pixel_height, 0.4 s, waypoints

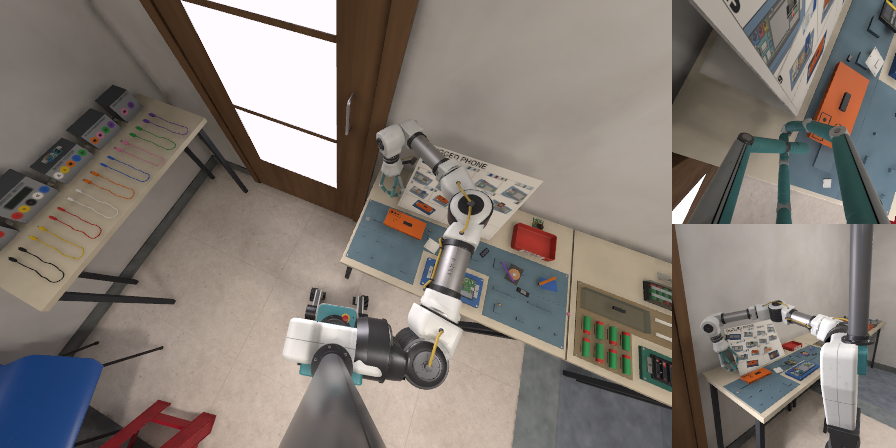R 262 893 492, 27 94 -20, -48 -5 -88, 23, tips 0 34 176, 9 3 198, -9 5 198. Base. Camera 947, 0 93 36, 100 0 0

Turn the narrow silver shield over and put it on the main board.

R392197054479429516485t500499500i496500499m505498498 B500501500
